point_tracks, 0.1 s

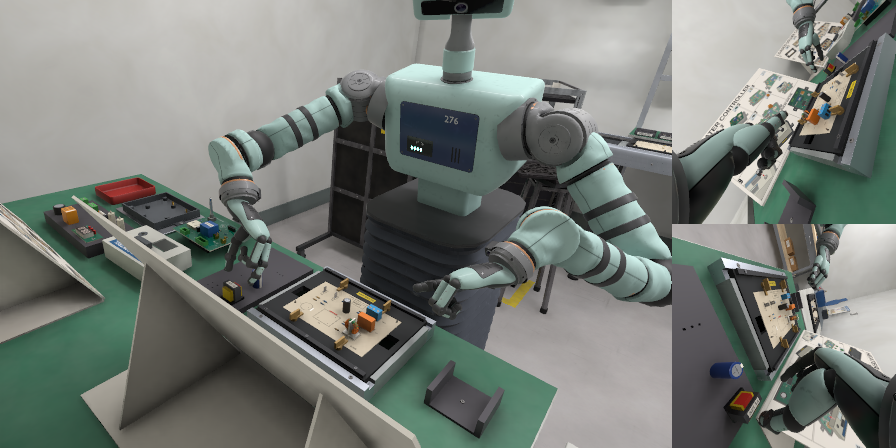R -157 79 682, -35 94 4, 77 31 -56, 28, tips 12 11 105, 13 68 105, 6 36 62. L 159 147 599, -37 92 13, 84 27 48, 0, tips 54 -81 67, 19 -43 63, 4 -43 66. Camera 448, 7 -90 -43
0: (264.9, 202.5, 0.676)
1: (230.7, 265.3, 0.695)
2: (249.5, 276.4, 0.668)
3: (0.012, 0.011, 0.105)
4: (0.013, 0.068, 0.105)
5: (0.006, 0.036, 0.062)
10: (479.4, 249.3, 0.583)
11: (449.9, 325.8, 0.604)
12: (440.1, 323.7, 0.594)
13: (0.054, -0.081, 0.067)
14: (0.019, -0.043, 0.063)
15: (0.004, -0.043, 0.066)

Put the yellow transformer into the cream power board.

0: (257.0, 206.0, 0.686)
1: (222.8, 267.3, 0.705)
2: (241.1, 278.7, 0.678)
5: (0.006, 0.036, 0.063)
10: (479.5, 249.4, 0.583)
11: (450.0, 325.9, 0.604)
12: (440.2, 323.8, 0.594)
15: (0.004, -0.044, 0.066)
